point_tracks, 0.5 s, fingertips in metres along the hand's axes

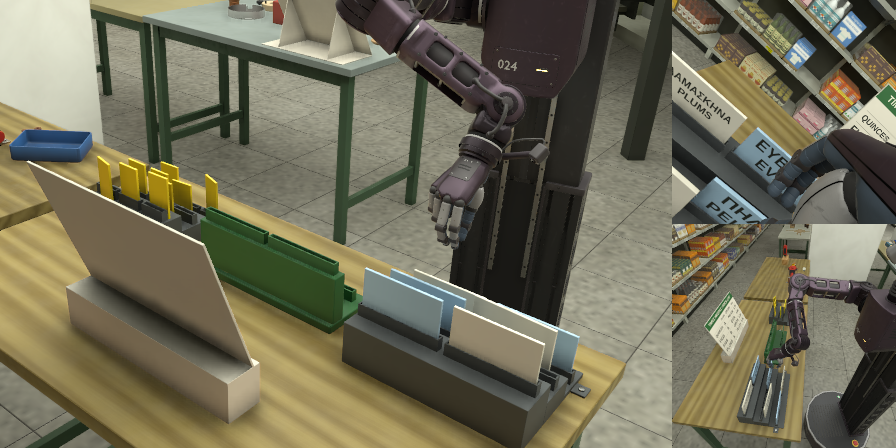R 179 19 1144, -8 90 42, -64 28 -72, 17, tips 13 25 105, 20 54 106, 5 55 105, -9 34 55, -18 33 50. Base. Camera 731, 4 -89 -46
0: (467.9, 160.1, 1.093)
1: (461.8, 232.4, 1.157)
2: (448.8, 239.5, 1.130)
3 thumb: (0.013, 0.025, 0.105)
4 index: (0.020, 0.054, 0.106)
5 middle: (0.005, 0.055, 0.105)
6 ring: (-0.009, 0.034, 0.055)
7 little: (-0.018, 0.033, 0.050)
base: (0.000, 0.000, 0.000)

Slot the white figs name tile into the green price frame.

0: (529.7, 208.8, 1.036)
1: (522.3, 279.9, 1.104)
2: (509.3, 289.7, 1.078)
6 ring: (-0.009, 0.034, 0.056)
